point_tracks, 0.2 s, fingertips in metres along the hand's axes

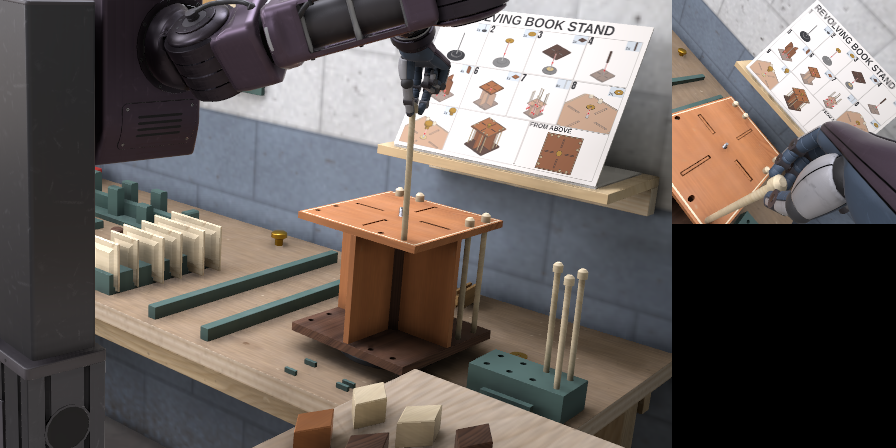R 117 -176 1523, -6 95 30, 49 -24 84, 8, tips 13 29 105, 21 51 105, 5 49 104, -8 36 47, -18 35 43. Base. Camera 696, 6 -96 -27
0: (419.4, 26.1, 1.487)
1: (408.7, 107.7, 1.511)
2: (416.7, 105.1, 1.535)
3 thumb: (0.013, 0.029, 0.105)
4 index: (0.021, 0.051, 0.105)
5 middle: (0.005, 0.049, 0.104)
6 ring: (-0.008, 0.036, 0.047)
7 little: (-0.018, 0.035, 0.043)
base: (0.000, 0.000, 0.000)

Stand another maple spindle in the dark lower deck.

0: (419.6, 47.9, 1.501)
1: (409.5, 127.9, 1.527)
2: (415.0, 126.2, 1.544)
3 thumb: (0.014, 0.041, 0.101)
4 index: (0.019, 0.046, 0.103)
5 middle: (0.005, 0.045, 0.103)
6 ring: (-0.008, 0.035, 0.048)
